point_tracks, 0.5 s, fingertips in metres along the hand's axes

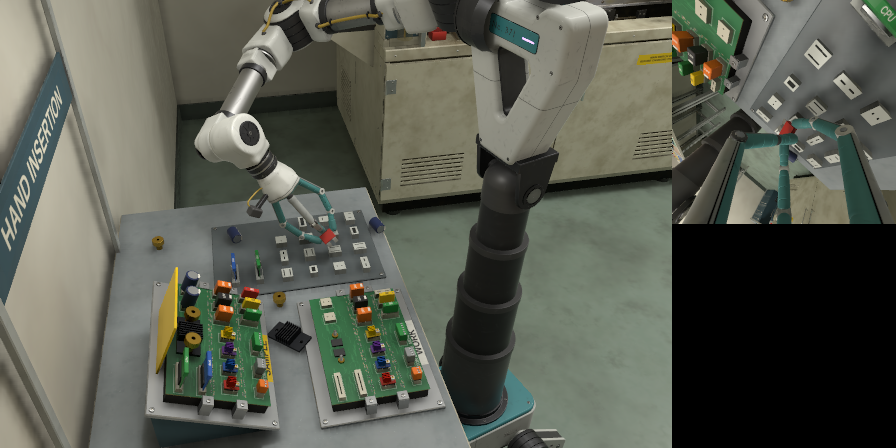R -22 24 1314, 56 64 52, -32 -41 86, 27, tips 0 17 188, 18 10 201, -19 11 201. Base. Camera 892, -1 -79 -61
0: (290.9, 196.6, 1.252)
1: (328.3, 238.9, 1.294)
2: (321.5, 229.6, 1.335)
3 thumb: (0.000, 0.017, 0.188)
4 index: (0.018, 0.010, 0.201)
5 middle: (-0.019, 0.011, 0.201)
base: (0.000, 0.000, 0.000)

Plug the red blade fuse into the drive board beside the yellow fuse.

0: (305.2, 195.9, 1.238)
1: (332.8, 245.0, 1.279)
2: (336.8, 235.3, 1.303)
4 index: (0.005, 0.009, 0.197)
5 middle: (-0.005, 0.010, 0.198)
